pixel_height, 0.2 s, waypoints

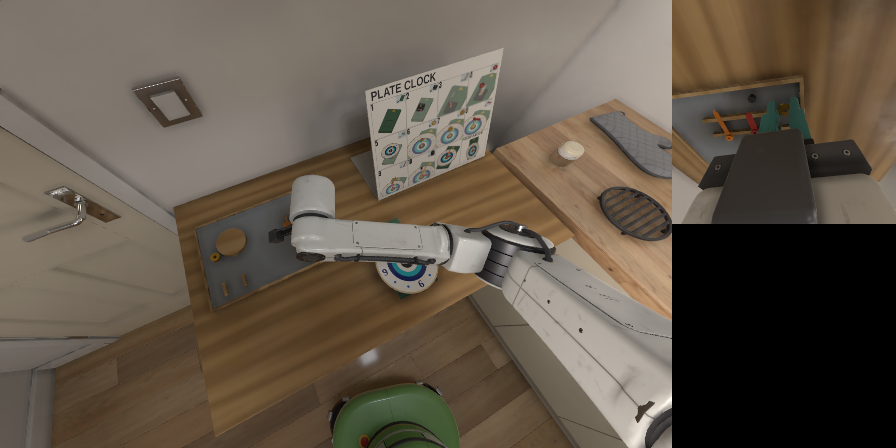R -40 554 203, 0 100 0, 47 0 -88, 18. Base. Head -10 64. Camera 597, 0 90 44, 100 0 0

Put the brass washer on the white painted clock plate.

R324241082500500500482 B500500500
